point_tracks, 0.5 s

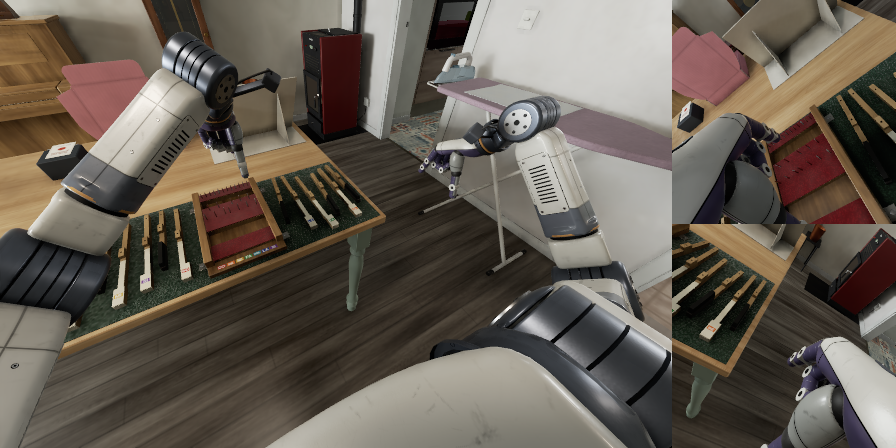R 262 -113 611, -11 72 69, -43 -66 62, 72, tips 15 -12 123, 16 105 124, 7 43 74, -10 40 66, -21 39 60. L -225 -147 537, 0 69 72, 49 63 -60, 72, tips 15 12 123, 16 -105 124, 6 -44 74, -10 -40 66, -21 -39 60. Base. Camera 1300, 0 -69 -72
0: (457.4, 134.6, 0.529)
1: (448.4, 189.6, 0.583)
2: (424.0, 170.3, 0.640)
3: (0.015, -0.012, 0.123)
4: (0.016, 0.105, 0.124)
5: (0.007, 0.043, 0.074)
6: (-0.010, 0.040, 0.066)
7: (-0.021, 0.039, 0.060)
10: (217.9, 103.3, 0.450)
11: (241.8, 168.7, 0.509)
12: (232.2, 150.1, 0.564)
13: (0.015, 0.012, 0.123)
14: (0.016, -0.105, 0.124)
15: (0.006, -0.044, 0.074)
16: (-0.010, -0.040, 0.066)
17: (-0.021, -0.039, 0.060)
base: (0.000, 0.000, 0.000)

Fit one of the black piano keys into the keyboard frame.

0: (425.1, 145.4, 0.637)
1: (412.1, 191.5, 0.679)
2: (396.3, 174.5, 0.739)
4: (0.015, 0.106, 0.124)
5: (0.006, 0.044, 0.075)
6: (-0.010, 0.040, 0.067)
10: (217.9, 103.5, 0.450)
11: (241.8, 168.9, 0.509)
12: (232.2, 150.3, 0.564)
14: (0.016, -0.106, 0.124)
15: (0.006, -0.044, 0.075)
16: (-0.011, -0.040, 0.067)
17: (-0.021, -0.038, 0.060)
